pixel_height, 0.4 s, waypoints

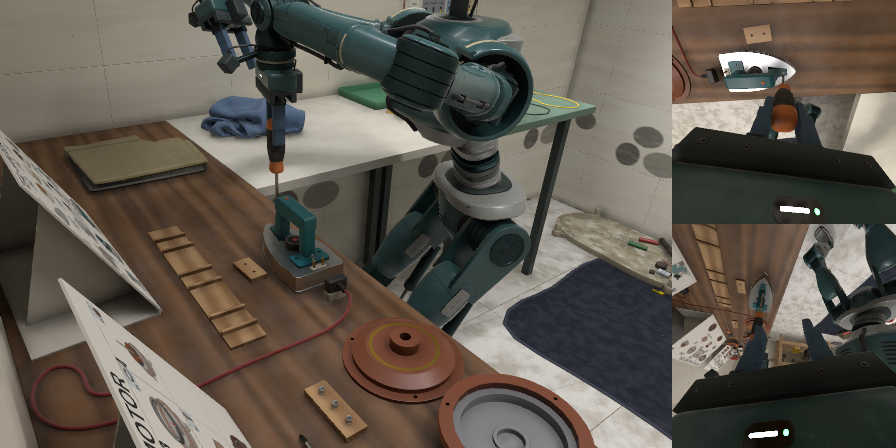R -177 242 1111, 41 83 -38, 46 17 87, 50. L -94 328 930, 0 100 0, -33 0 94, 28. Base. Camera 558, 2 48 88, 100 -4 0

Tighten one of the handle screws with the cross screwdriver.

R242061315 L274134229499403500480 B500500500
